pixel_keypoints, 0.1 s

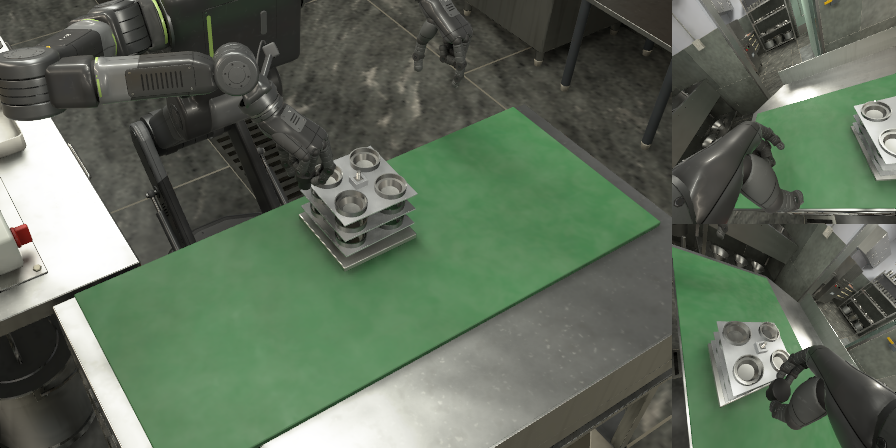R -52 -87 1333, -2 70 72, 95 23 -20, 29, tips 15 24 124, 24 69 125, 6 68 126, -10 43 56, -22 41 51. L 188 -280 1467, -13 80 59, -79 -44 42, 44, tips 15 -6 124, 15 -87 125, 6 -43 74, -10 -40 66, -21 -38 59. Base. Camera 1079, 1 -70 -72

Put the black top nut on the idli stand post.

R499315501489399499508403503t501509498i499497500m500496498r500499500l501500501 L614182500586265500613282501t500500500i500500500m500500500r500500500l500500499 B500500500
